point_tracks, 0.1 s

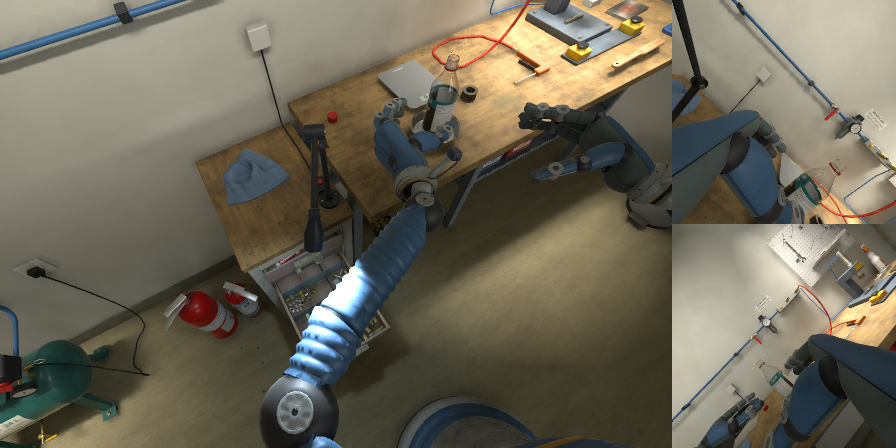R 467 -191 727, -97 -5 25, 15 -91 39, 154, tips 26 -17 196, 37 167 198, 7 168 200, -22 168 194. L 223 -275 807, 58 -60 55, 81 49 -32, 110, tips 26 -6 198, 37 -142 200, 7 -143 200, -22 -143 194. Camera 1599, -6 -50 -87
0: (596.3, 139.7, 0.697)
1: (539.6, 172.4, 0.694)
2: (532.0, 111.9, 0.761)
3: (0.026, -0.017, 0.196)
4: (0.037, 0.167, 0.198)
5: (0.007, 0.168, 0.200)
6: (-0.022, 0.168, 0.194)
10: (399.5, 137.3, 0.741)
11: (444.3, 126.6, 0.787)
12: (399.1, 107.2, 0.828)
13: (0.026, -0.006, 0.198)
14: (0.037, -0.142, 0.200)
15: (0.007, -0.143, 0.200)
16: (-0.022, -0.143, 0.194)

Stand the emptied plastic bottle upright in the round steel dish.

done
